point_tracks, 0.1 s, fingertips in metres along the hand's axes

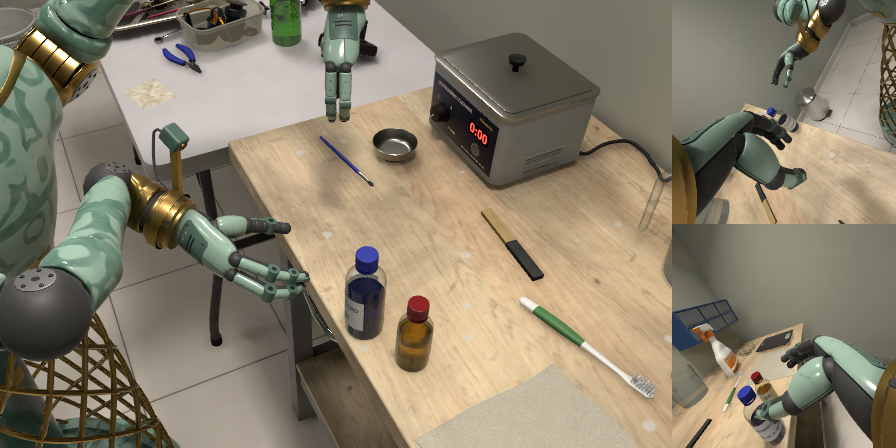R -50 31 715, 91 7 42, 27 67 -69, 65, tips 13 0 105, 17 78 106, 3 78 105. L 2 -156 864, 0 72 69, -5 -69 72, 38, tips 13 -14 104, 21 -64 105, 5 -64 105. Camera 675, 0 -72 -69
0: (174.2, 245.2, 0.664)
1: (279.5, 225.1, 0.744)
2: (297.1, 281.4, 0.685)
3 thumb: (0.013, 0.000, 0.105)
4 index: (0.017, 0.078, 0.106)
5 middle: (0.003, 0.078, 0.105)
10: (336.4, 13.5, 0.782)
11: (335.1, 88.9, 0.885)
12: (337.3, 114.2, 0.844)
13 thumb: (0.013, -0.014, 0.104)
14 index: (0.021, -0.064, 0.105)
15 middle: (0.005, -0.064, 0.105)

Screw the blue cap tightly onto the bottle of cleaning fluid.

done
